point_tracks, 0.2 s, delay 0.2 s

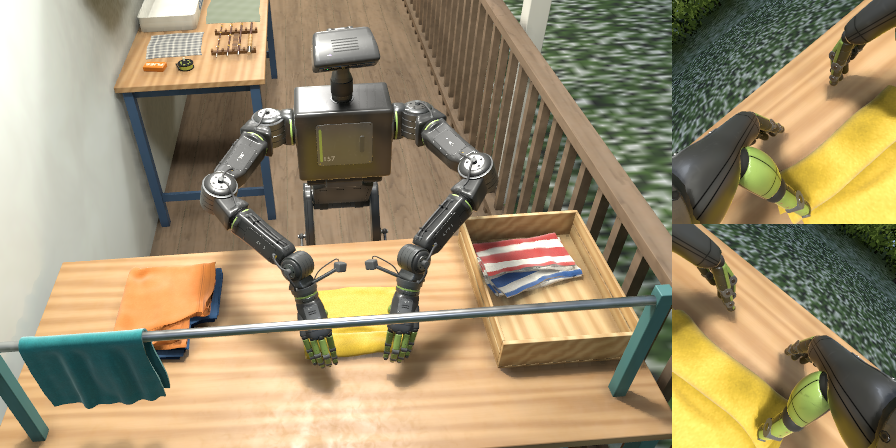R -23 301 1550, 16 67 73, 25 68 -69, 96, tips 15 -12 123, 21 106 124, 4 107 125, -12 107 121, -28 104 102. L 139 290 1555, -12 68 72, 14 -71 69, 96, tips 15 12 123, 21 -103 125, 4 -107 126, -12 -107 122, -27 -101 104. Base. Camera 2119, -3 -75 -66
0: (317.6, 314.6, 1.463)
1: (320.7, 322.8, 1.590)
2: (331.6, 360.0, 1.510)
3: (0.015, -0.012, 0.123)
4: (0.021, 0.106, 0.124)
5: (0.004, 0.107, 0.125)
6: (-0.012, 0.107, 0.121)
7: (-0.028, 0.104, 0.102)
10: (398.4, 309.2, 1.468)
11: (391.1, 317.8, 1.595)
12: (387.6, 355.8, 1.515)
13: (0.015, 0.012, 0.123)
14: (0.021, -0.103, 0.125)
15: (0.004, -0.107, 0.126)
16: (-0.012, -0.107, 0.122)
17: (-0.027, -0.101, 0.104)
base: (0.000, 0.000, 0.000)

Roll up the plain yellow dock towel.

0: (317.9, 315.3, 1.464)
1: (322.2, 327.1, 1.582)
2: (330.6, 355.8, 1.522)
3: (0.015, 0.007, 0.125)
4: (0.021, 0.089, 0.126)
5: (0.004, 0.092, 0.125)
6: (-0.012, 0.092, 0.121)
7: (-0.028, 0.095, 0.107)
10: (398.0, 310.1, 1.469)
11: (390.6, 321.1, 1.590)
12: (387.7, 353.1, 1.523)
13: (0.015, -0.003, 0.124)
14: (0.021, -0.093, 0.125)
15: (0.004, -0.094, 0.126)
16: (-0.012, -0.093, 0.122)
17: (-0.027, -0.089, 0.110)
